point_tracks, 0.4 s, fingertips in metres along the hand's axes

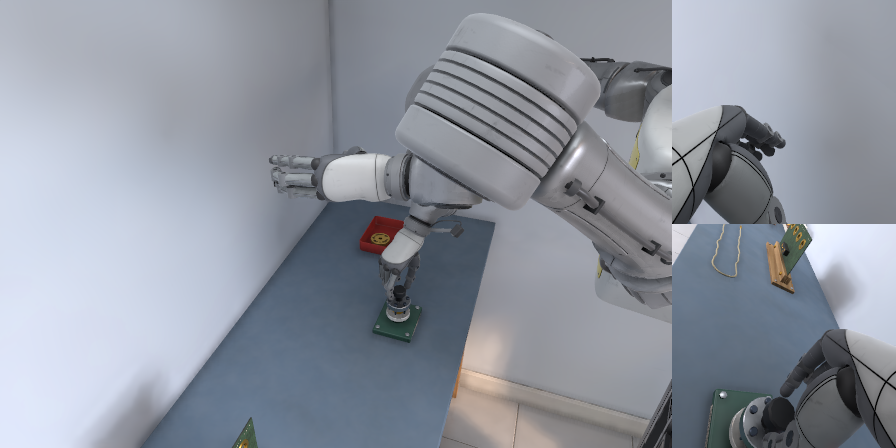R 152 158 1228, 3 82 57, -77 38 -51, 25, tips 14 22 134, 16 79 136, 7 47 77, -11 43 69. L -34 -103 802, -45 -27 85, 89 -25 39, 104, tips 9 10 133, 25 -112 135, 7 -113 135, -11 -113 131. Base. Camera 936, -3 -83 -56
0: (401.0, 249.3, 1.160)
1: (405.3, 284.7, 1.240)
2: (392.0, 293.2, 1.217)
3 thumb: (0.014, 0.022, 0.134)
4 index: (0.016, 0.079, 0.136)
5 middle: (0.007, 0.047, 0.077)
6 ring: (-0.011, 0.043, 0.069)
10: (349.3, 171.4, 0.699)
11: (347.8, 149.7, 0.826)
12: (276.1, 165.4, 0.778)
13 thumb: (0.009, 0.010, 0.133)
14 index: (0.025, -0.112, 0.135)
15 middle: (0.007, -0.113, 0.135)
16 ring: (-0.011, -0.113, 0.131)
base: (0.000, 0.000, 0.000)

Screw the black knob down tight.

0: (400.7, 248.7, 1.162)
1: (397.4, 282.2, 1.249)
2: (399.8, 294.9, 1.211)
3 thumb: (0.013, 0.022, 0.134)
5 middle: (0.007, 0.047, 0.080)
6 ring: (-0.011, 0.043, 0.070)
10: (349.2, 171.2, 0.700)
11: (347.8, 149.6, 0.826)
12: (276.1, 165.3, 0.778)
